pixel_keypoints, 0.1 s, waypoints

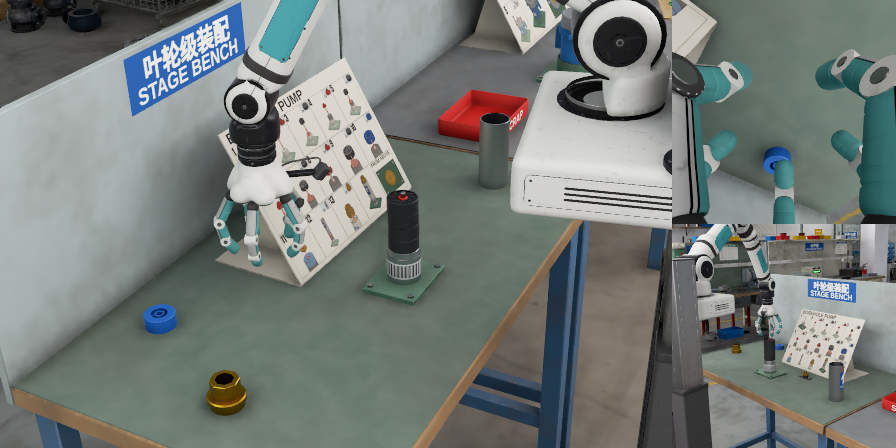R -114 29 1599, 5 87 49, -73 36 -58, 83, tips 0 -49 146, 47 -15 146, 29 40 146, -29 40 147, -47 -15 147. Base. Camera 951, -5 -87 -49

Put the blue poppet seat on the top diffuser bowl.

R368455507399532510351573504t500500500i500500500m500500500r500500500l500499500 B500499500
